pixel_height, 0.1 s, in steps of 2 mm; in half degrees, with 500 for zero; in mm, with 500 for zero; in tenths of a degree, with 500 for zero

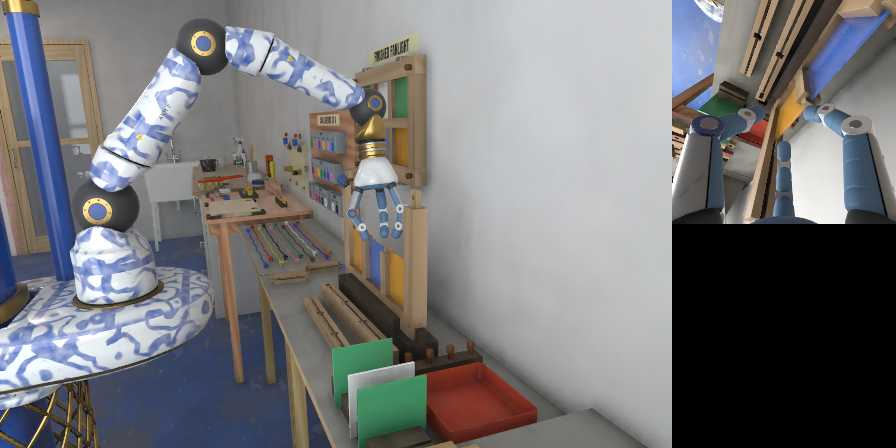R 82 227 900, 7 98 -19, 96 -1 29, 51, tips 0 -33 146, 29 17 146, -29 17 146. Base. Camera 1263, -1 22 97, 100 4 0

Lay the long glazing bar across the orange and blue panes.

R360236511508500503501t500499500i500500500m500500500 B500500500
